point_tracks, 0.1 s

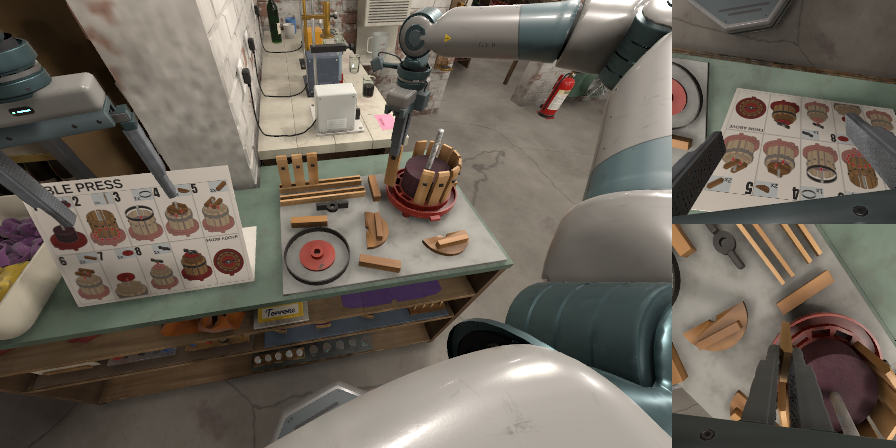R 164 -202 684, -1 64 77, 60 -61 52, 11. L -333 -34 388, 0 65 76, -90 33 -28, 128. Base. Camera 610, 0 -64 -76
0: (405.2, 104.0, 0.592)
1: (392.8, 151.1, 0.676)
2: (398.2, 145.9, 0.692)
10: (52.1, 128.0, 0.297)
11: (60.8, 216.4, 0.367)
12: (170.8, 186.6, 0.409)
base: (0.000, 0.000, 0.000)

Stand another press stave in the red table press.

0: (423.8, 112.7, 0.589)
1: (409.5, 157.7, 0.676)
2: (414.0, 154.7, 0.685)
10: (52.6, 127.8, 0.297)
11: (61.0, 216.3, 0.367)
12: (171.1, 186.6, 0.409)
